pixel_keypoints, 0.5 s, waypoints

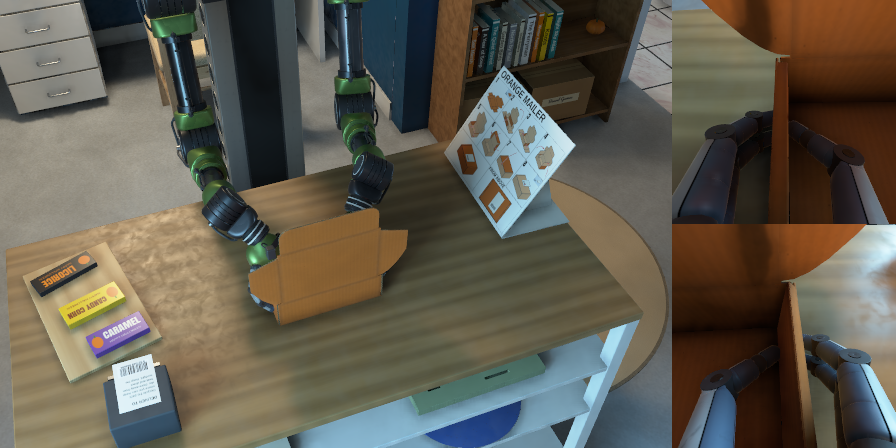R -127 172 1574, 20 98 1, -94 20 -29, 11, tips 0 -11 142, 12 18 145, -12 17 145. L 82 116 1627, 30 95 2, -95 30 -12, 3, tips 0 10 143, 12 -11 145, -12 -9 144. Base. Camera 1241, -2 -72 -70

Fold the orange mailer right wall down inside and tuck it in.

R429537500446615500437619502t500520490i500476490m500480492 L519503503531580502538576502t500478488i500523488m500514493 B500500500
